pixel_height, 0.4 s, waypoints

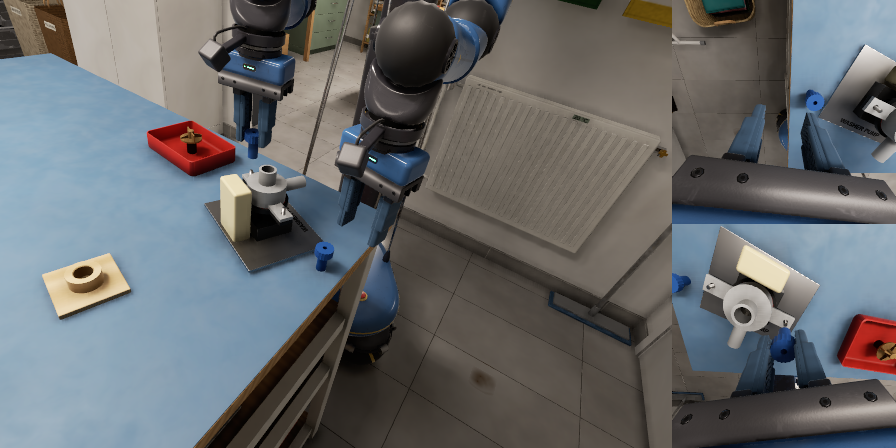R -84 272 550, 0 100 0, -96 0 28, 26. L 87 297 392, -1 100 0, -76 -1 66, 42. Base. Camera 418, 11 61 79, 98 -17 0

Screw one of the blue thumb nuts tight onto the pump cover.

R251145126500500500490 L361223121 B500500500
